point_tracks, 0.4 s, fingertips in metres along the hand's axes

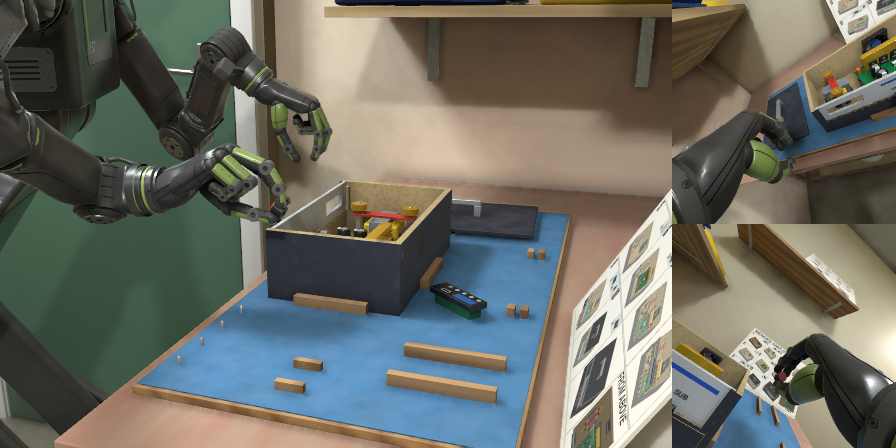R -76 -22 899, 84 54 -6, 49 -81 -33, 9, tips 15 33 125, 24 57 126, 7 59 126, -10 42 58, -22 41 52. L -53 -122 1281, 18 95 26, -98 15 15, 18, tips 15 -31 124, 24 -63 126, 6 -63 125, -10 -40 66, -22 -39 59. Base. Camera 390, -1 -96 -29
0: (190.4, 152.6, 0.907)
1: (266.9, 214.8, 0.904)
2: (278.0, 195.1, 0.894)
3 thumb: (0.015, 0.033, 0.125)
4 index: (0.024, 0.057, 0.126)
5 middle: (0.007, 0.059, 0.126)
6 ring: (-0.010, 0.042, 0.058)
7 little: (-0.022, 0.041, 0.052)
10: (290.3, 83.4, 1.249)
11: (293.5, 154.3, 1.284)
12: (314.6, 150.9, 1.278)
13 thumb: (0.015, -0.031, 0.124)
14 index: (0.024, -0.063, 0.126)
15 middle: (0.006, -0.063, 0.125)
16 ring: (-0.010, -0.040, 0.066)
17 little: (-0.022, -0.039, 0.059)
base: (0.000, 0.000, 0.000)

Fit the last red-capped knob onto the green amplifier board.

0: (181.5, 175.2, 0.985)
1: (263.7, 208.1, 0.969)
2: (267.4, 193.6, 0.966)
3 thumb: (0.016, 0.041, 0.122)
4 index: (0.023, 0.054, 0.125)
5 middle: (0.006, 0.054, 0.124)
6 ring: (-0.010, 0.042, 0.059)
10: (290.2, 83.4, 1.249)
11: (293.4, 154.3, 1.284)
12: (314.5, 150.8, 1.278)
13 thumb: (0.015, -0.030, 0.124)
17 little: (-0.021, -0.039, 0.059)
